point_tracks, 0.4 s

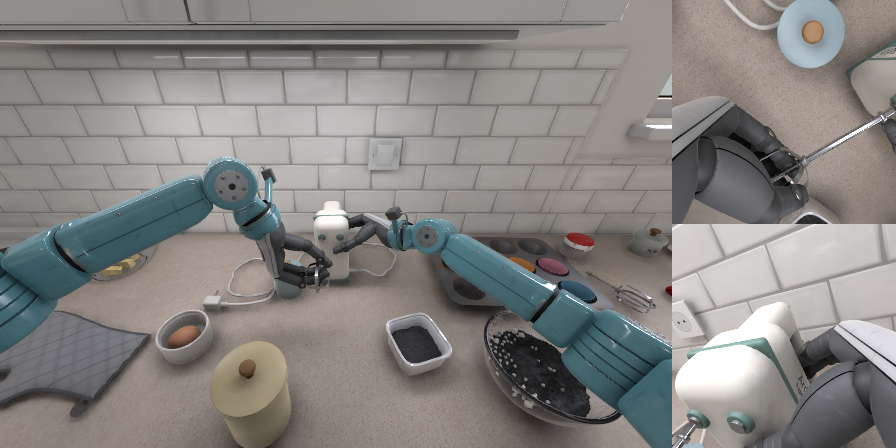R 7 36 616, -88 40 23, -1 -52 86, 69, tips 16 6 126, 20 91 127, 4 90 125. L -24 81 478, 89 31 34, 43 -82 -37, 2, tips 16 -37 123, 21 -57 125, 5 -51 123. Base. Head 0 31. Camera 467, 0 -85 -52
0: (384.6, 217.7, 0.588)
1: (338.4, 249.5, 0.578)
2: (337.6, 228.3, 0.654)
3: (0.016, 0.006, 0.126)
4: (0.020, 0.091, 0.127)
5: (0.004, 0.090, 0.125)
10: (258.4, 248.7, 0.437)
11: (324.8, 262.2, 0.474)
12: (319.8, 271.2, 0.482)
13: (0.016, -0.037, 0.123)
14: (0.021, -0.057, 0.125)
15: (0.005, -0.051, 0.123)
base: (0.000, 0.000, 0.000)
head: (0.002, 0.548)

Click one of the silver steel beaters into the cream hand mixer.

0: (384.5, 217.6, 0.588)
1: (338.1, 247.3, 0.586)
2: (337.7, 229.5, 0.649)
3: (0.019, 0.047, 0.120)
4: (0.020, 0.071, 0.128)
5: (0.004, 0.082, 0.125)
10: (253.0, 254.8, 0.423)
11: (323.8, 264.7, 0.457)
12: (314.9, 280.8, 0.471)
13: (0.015, -0.030, 0.124)
14: (0.021, -0.063, 0.125)
15: (0.004, -0.064, 0.124)
